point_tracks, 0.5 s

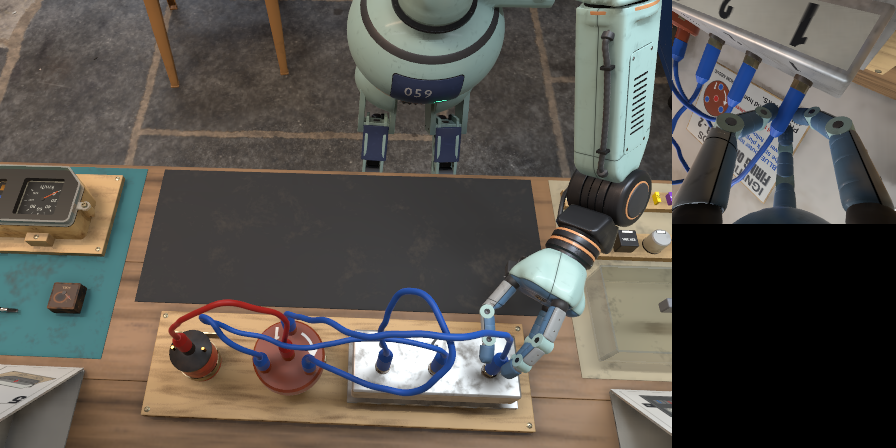R 205 167 648, -56 83 -7, 80 52 -29, 18, tips 0 -16 149, 10 13 148, -15 11 148. Base. Camera 772, -1 -46 -89
0: (552.4, 277.4, 0.656)
1: (487.3, 349.3, 0.654)
2: (514.8, 367.6, 0.643)
3: (0.000, -0.016, 0.149)
4: (0.010, 0.013, 0.148)
5: (-0.015, 0.011, 0.148)
base: (0.000, 0.000, 0.000)

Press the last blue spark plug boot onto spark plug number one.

0: (581.4, 228.8, 0.674)
1: (508.8, 293.0, 0.676)
2: (554.9, 321.5, 0.657)
3: (0.000, -0.030, 0.147)
4: (0.024, 0.016, 0.147)
5: (-0.027, 0.016, 0.147)
